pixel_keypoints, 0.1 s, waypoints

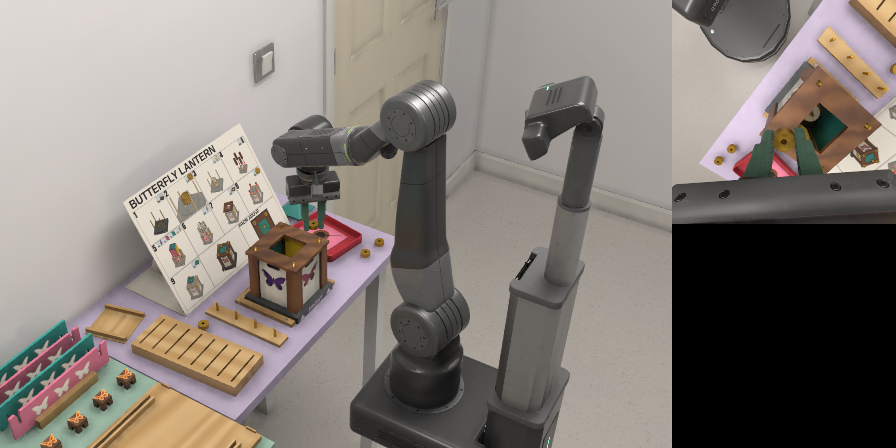R -50 -1 1960, 0 80 59, -98 13 -18, 22. Base. Camera 1378, 1 -81 -59

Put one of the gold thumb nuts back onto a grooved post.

R459444481464509483456514481 B501501500
